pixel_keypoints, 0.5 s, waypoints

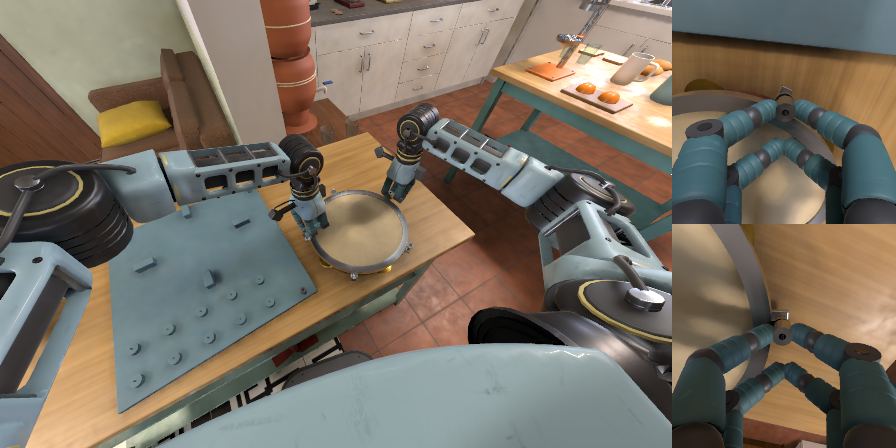R 176 -84 656, 1 58 81, 65 -62 44, 9, tips 18 -14 130, 19 12 130, -19 6 128, -19 -5 128. L -66 7 592, 0 58 81, -61 -64 46, 9, tips 18 14 130, 19 -12 130, -19 -6 128, -19 5 128. Base. Head -18 54. Camera 552, 0 -58 -82

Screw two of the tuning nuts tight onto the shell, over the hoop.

R560409496549457510555460483t501510496i499484492m500488494r500512494 L469466475476508476472516482t500489496i500516493m500510495r500489494 B500500500 E501499
